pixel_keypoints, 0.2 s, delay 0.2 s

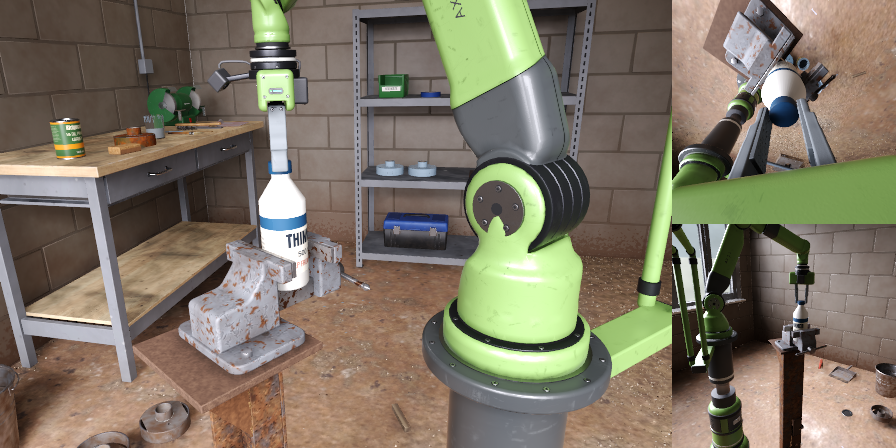R -83 -81 719, 2 95 31, -14 -30 94, 33. Camera 1193, -3 -95 -30

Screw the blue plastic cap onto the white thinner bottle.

R438290501444424487443409512
